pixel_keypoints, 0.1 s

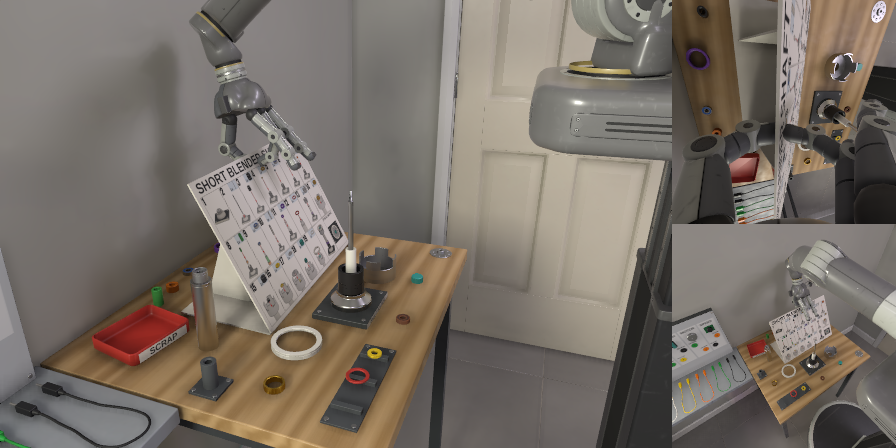R -157 -122 1104, 26 93 28, 90 -13 -42, 1, tips 0 -15 158, 30 102 174, 0 9 159, -30 94 176. Base. Camera 1326, -1 -93 -38

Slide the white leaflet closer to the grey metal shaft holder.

R409325505421411505430409505t500505497i500506496m500495497r500500500
